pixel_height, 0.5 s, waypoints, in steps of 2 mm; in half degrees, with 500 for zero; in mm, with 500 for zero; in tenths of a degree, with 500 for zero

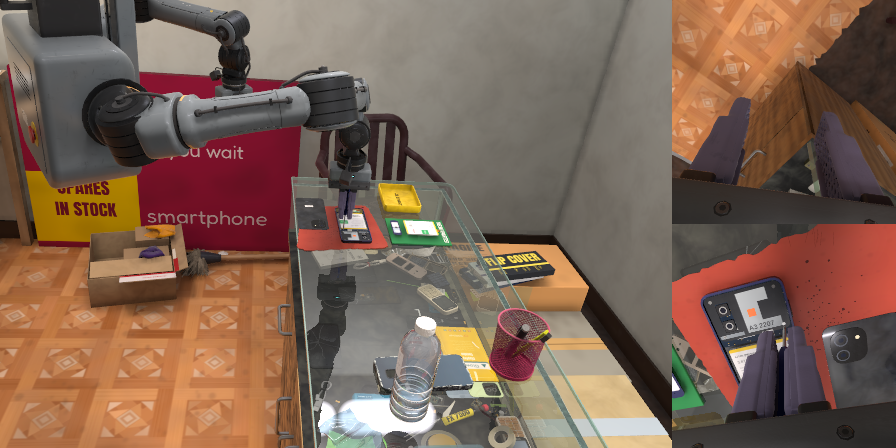R 88 699 1272, 0 100 0, -100 0 -4, 9. L -235 662 1649, 0 100 0, 83 0 56, 50. Base. Camera 1723, 5 50 87, 100 -9 0

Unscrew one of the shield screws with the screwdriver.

R344212511500633500491 L233127531 B500500500
